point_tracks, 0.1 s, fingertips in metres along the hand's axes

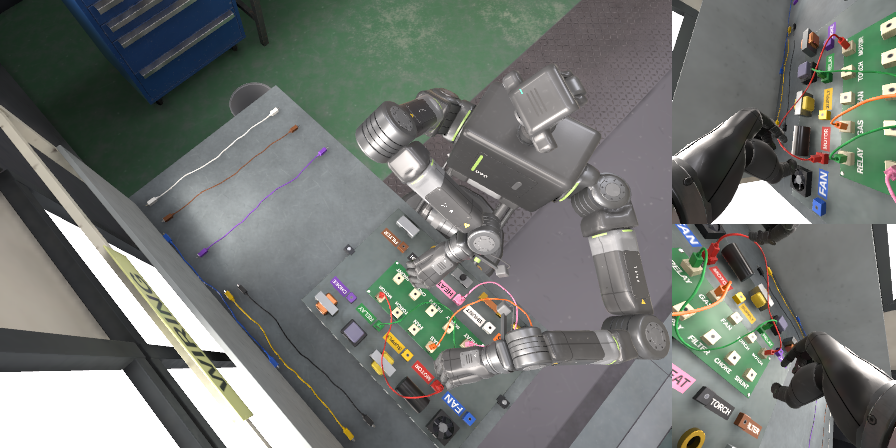R 211 122 1023, -26 8 96, -65 72 -24, 16, tips 15 25 124, 15 69 125, 6 43 74, -10 41 66, -21 39 59. L 269 351 941, -1 65 76, 100 7 -5, 16, tips 15 -25 124, 15 -69 125, 6 -43 74, -10 -40 66, -22 -39 60. Base. Camera 1169, -1 -33 -94
0: (441.5, 272.3, 0.907)
1: (421.8, 265.4, 1.027)
2: (413.2, 275.9, 1.019)
3 thumb: (0.015, 0.025, 0.124)
4 index: (0.015, 0.069, 0.125)
5 middle: (0.006, 0.043, 0.074)
6 ring: (-0.010, 0.041, 0.066)
7 little: (-0.021, 0.039, 0.059)
10: (462.3, 351.3, 0.850)
11: (457.2, 372.6, 0.940)
12: (441.5, 371.2, 0.942)
13 thumb: (0.015, -0.025, 0.124)
14 index: (0.015, -0.069, 0.125)
15 middle: (0.006, -0.043, 0.074)
16 ring: (-0.010, -0.040, 0.066)
17 little: (-0.022, -0.039, 0.060)
base: (0.000, 0.000, 0.000)

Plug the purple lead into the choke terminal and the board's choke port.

0: (442.5, 272.4, 0.907)
1: (422.5, 265.5, 1.027)
2: (414.0, 276.0, 1.018)
7 little: (-0.022, 0.039, 0.059)
10: (463.2, 351.5, 0.850)
11: (457.9, 372.7, 0.940)
12: (442.4, 371.3, 0.942)
13 thumb: (0.014, -0.025, 0.124)
15 middle: (0.006, -0.044, 0.074)
17 little: (-0.021, -0.039, 0.060)
base: (0.005, -0.011, -0.021)
